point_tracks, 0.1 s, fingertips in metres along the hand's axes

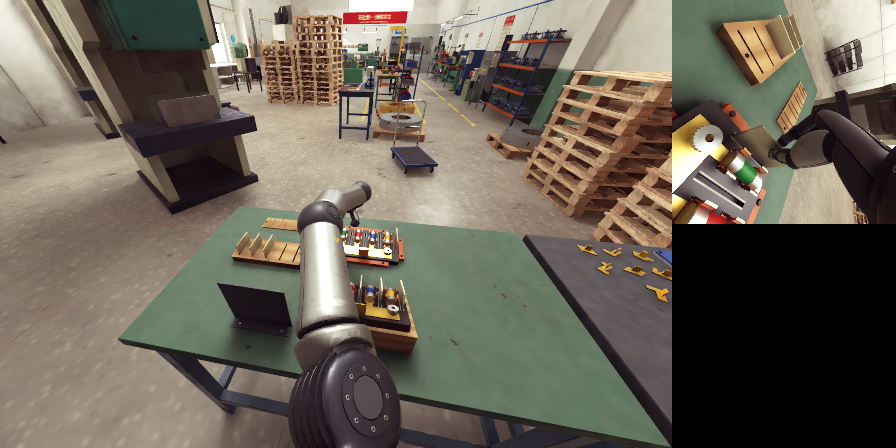R -4 7 851, 10 61 78, -97 -13 22, 0, tips 13 33 105, 14 44 106, 6 38 54, -9 35 48. Base. Head -80 38. Camera 1456, 0 -79 -62
0: (330.5, 203.2, 0.756)
1: (336.6, 225.1, 0.848)
2: (331.5, 224.4, 0.853)
3 thumb: (0.013, 0.033, 0.105)
4 index: (0.014, 0.044, 0.106)
5 middle: (0.006, 0.038, 0.054)
6 ring: (-0.009, 0.035, 0.048)
base: (0.000, 0.000, 0.000)
head: (-1.396, 0.662)

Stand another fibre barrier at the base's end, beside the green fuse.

0: (331.2, 203.5, 0.758)
1: (336.7, 225.7, 0.849)
2: (331.5, 224.9, 0.853)
3 thumb: (0.015, 0.043, 0.102)
4 index: (0.015, 0.036, 0.103)
6 ring: (-0.009, 0.036, 0.047)
